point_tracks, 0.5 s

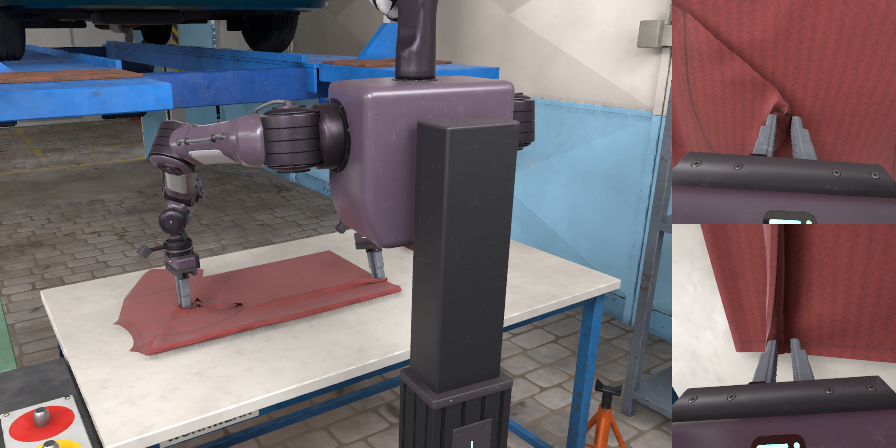R 116 137 1736, 17 98 3, -49 6 87, 16. L -378 190 1570, 6 97 22, -52 -15 84, 18. Base. Camera 681, 0 -95 -30
0: (369.5, 229.9, 1.733)
1: (380.5, 272.7, 1.721)
2: (373.4, 272.6, 1.752)
10: (178.2, 252.9, 1.544)
11: (181.3, 297.3, 1.585)
12: (186.0, 301.2, 1.554)
base: (0.000, 0.000, 0.000)

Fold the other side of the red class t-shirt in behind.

0: (366.9, 223.4, 1.740)
1: (373.8, 266.7, 1.745)
2: (365.6, 264.1, 1.779)
10: (175.5, 245.8, 1.559)
11: (176.4, 287.4, 1.613)
12: (181.8, 293.3, 1.578)
